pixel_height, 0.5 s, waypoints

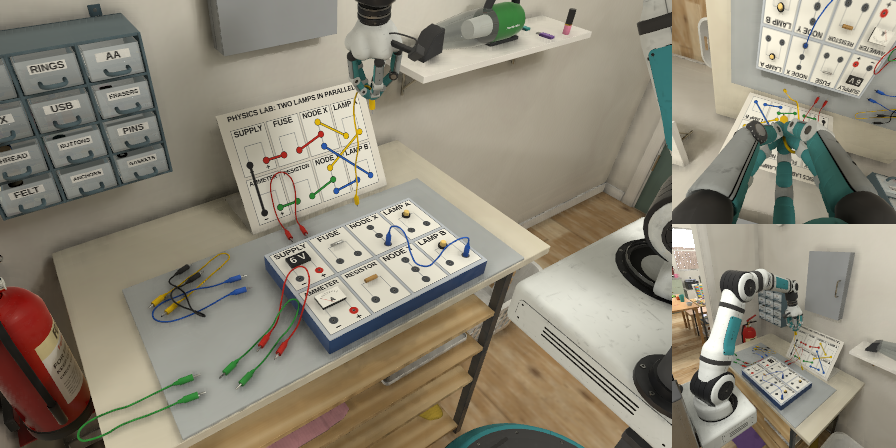R 77 418 937, 4 99 16, -99 2 12, 1, tips 0 -9 147, 8 -3 146, 5 7 147, -4 7 148, -9 -3 146. Base. Camera 811, 1 63 77, 100 -1 0

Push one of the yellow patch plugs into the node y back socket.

R359065474500473513499t500507497i495502498m497495498r501497497l506502498 B500500500
